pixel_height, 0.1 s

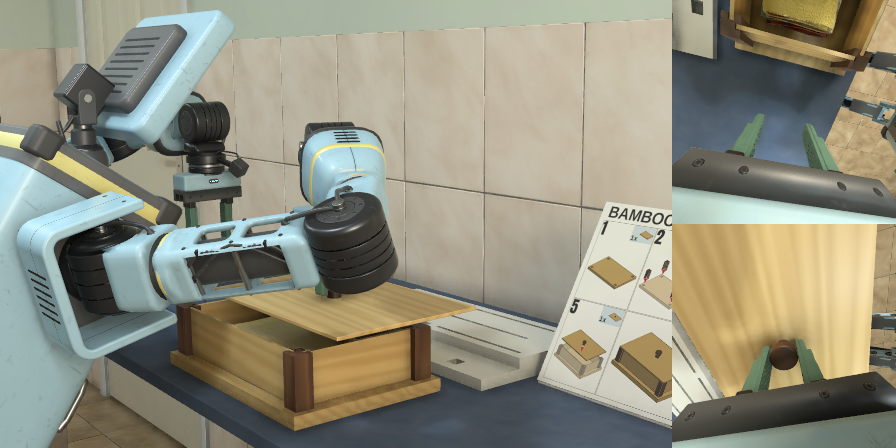R -11 340 1439, 0 100 -2, -82 -1 -57, 33. L -229 320 1720, 1 100 0, -82 1 -58, 53. Base. Camera 503, 0 17 99, 100 2 0

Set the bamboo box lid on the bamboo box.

R313280164500499500467 L209239183 B500500500
